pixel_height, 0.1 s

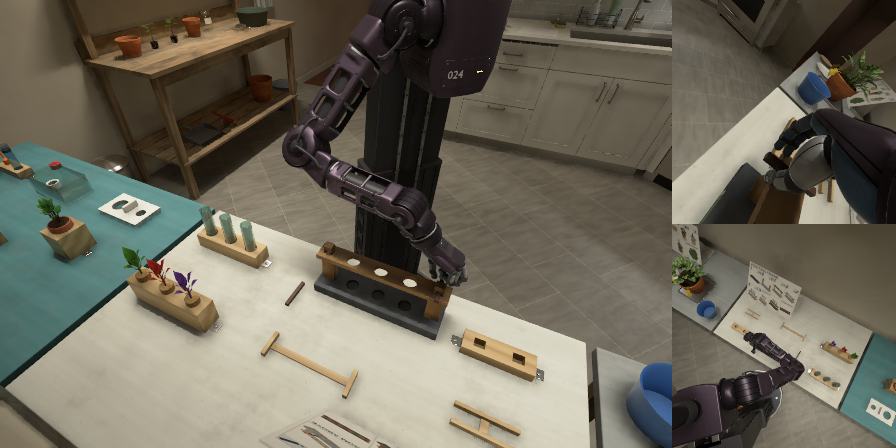R 236 592 499, 3 100 0, 91 -2 -41, 25, tips 13 20 105, 20 57 105, 5 58 105, -9 34 55, -18 32 50. Base. Camera 724, 0 66 75, 100 0 0

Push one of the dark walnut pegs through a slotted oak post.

R443276131495503501501t500500500i500500500m501500500r500500500l500500500 B500500500
